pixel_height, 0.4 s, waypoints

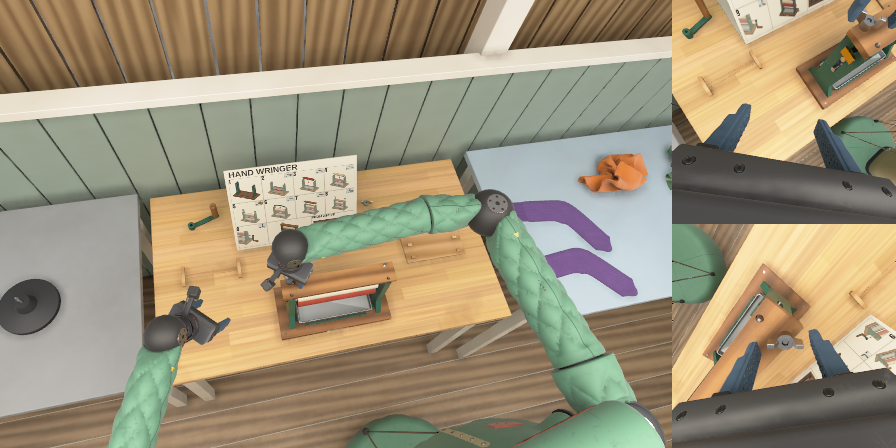R -10 1200 443, 0 100 0, -91 0 42, 60. L -205 1187 337, 30 83 48, 85 0 -53, 78. Base. Camera 1462, 9 89 46, 100 -10 0

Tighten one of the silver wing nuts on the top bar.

R289278255500527500500 L211312275
